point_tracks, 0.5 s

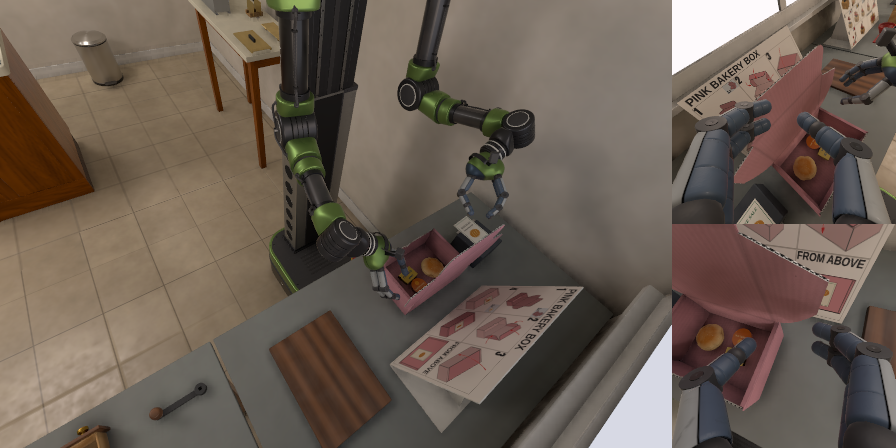R 163 153 810, 54 74 40, -51 67 -53, 62, tips 0 -40 145, 12 39 147, -12 39 147. L 366 -33 783, -16 97 -15, -95 -11 28, 28, tips 0 23 146, 12 -22 147, -12 -22 147. Base. Camera 887, 11 -59 -80
0: (374.6, 249.3, 0.762)
1: (403.5, 269.8, 0.832)
2: (390.8, 293.9, 0.788)
3: (0.000, -0.040, 0.145)
4: (0.012, 0.039, 0.147)
5: (-0.012, 0.039, 0.147)
10: (484.0, 164.8, 0.801)
11: (469.5, 208.8, 0.789)
12: (490.3, 210.7, 0.776)
13: (0.000, 0.023, 0.146)
14: (0.012, -0.022, 0.147)
15: (-0.012, -0.022, 0.147)
base: (0.000, 0.000, 0.000)

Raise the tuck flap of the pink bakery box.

0: (364.2, 279.5, 0.697)
1: (400.8, 286.9, 0.771)
2: (397.8, 318.2, 0.722)
10: (504.0, 178.2, 0.723)
11: (478.3, 224.0, 0.725)
12: (500.9, 229.5, 0.703)
